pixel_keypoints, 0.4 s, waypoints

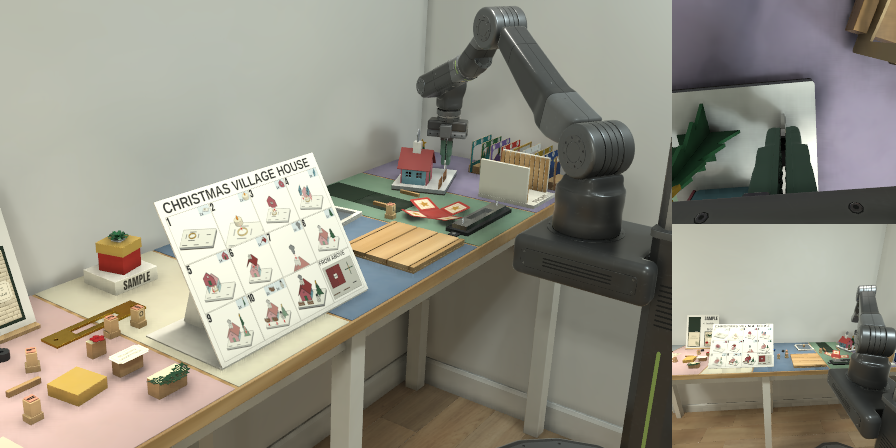R 320 -185 2491, -2 94 35, 96 11 -26, 3. Base. Camera 1580, 2 -94 -34

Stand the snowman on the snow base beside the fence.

R609345500601404501614405499 B500501500
